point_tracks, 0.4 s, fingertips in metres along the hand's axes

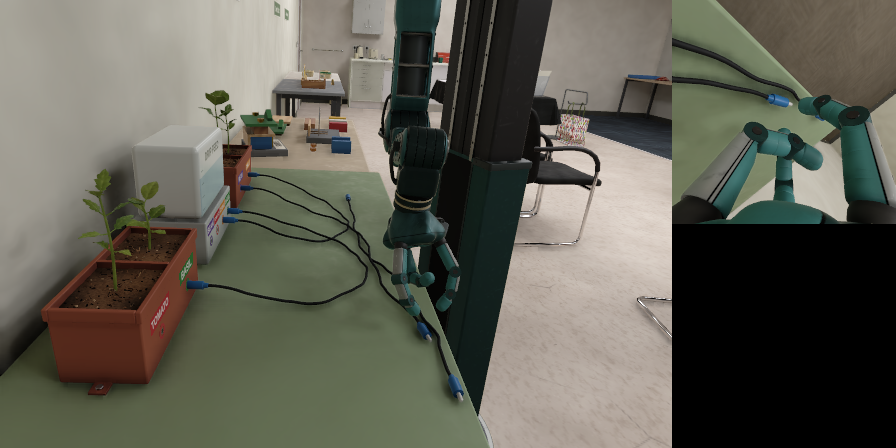R 139 126 744, 12 98 -13, 28 -16 -95, 39, tips 0 29 107, 23 13 152, -23 14 153. Base. Camera 434, 5 -93 -37
0: (411.7, 227.9, 0.759)
1: (414.3, 302.4, 0.772)
2: (431.4, 302.6, 0.716)
3 thumb: (0.000, 0.029, 0.107)
4 index: (0.023, 0.013, 0.152)
5 middle: (-0.023, 0.014, 0.153)
base: (0.000, 0.000, 0.000)

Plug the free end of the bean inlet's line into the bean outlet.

0: (413.3, 243.5, 0.770)
1: (413.1, 316.7, 0.783)
2: (427.3, 318.8, 0.726)
3 thumb: (0.000, 0.029, 0.106)
4 index: (0.024, 0.014, 0.152)
5 middle: (-0.024, 0.014, 0.153)
